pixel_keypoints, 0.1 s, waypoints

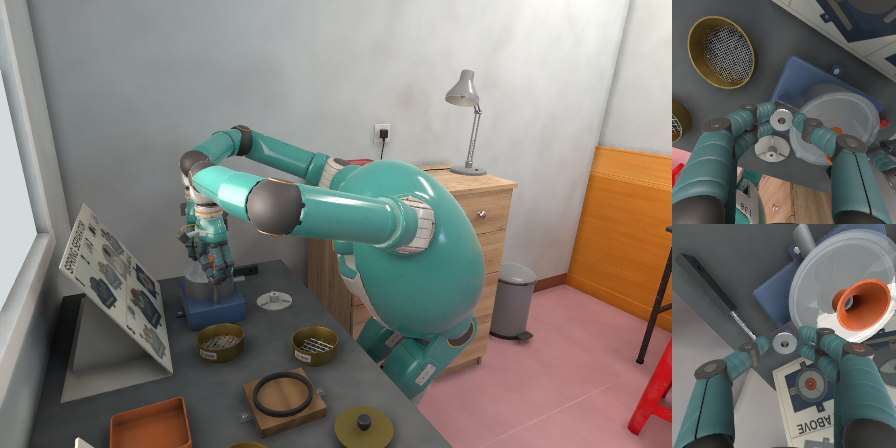R -353 74 1109, -2 95 33, -7 32 -94, 31, tips 0 -25 146, 12 23 146, -12 23 147. L -286 120 982, -2 94 33, -76 -23 61, 17, tips 0 17 144, 12 -17 146, -12 -17 145. Base. Camera 1348, 2 -95 -33

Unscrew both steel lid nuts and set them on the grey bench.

R363476501374537492359544509t500500500i500500500m500500500 L374503498374574487383575510t500477489i500518493m500519492 B499500500
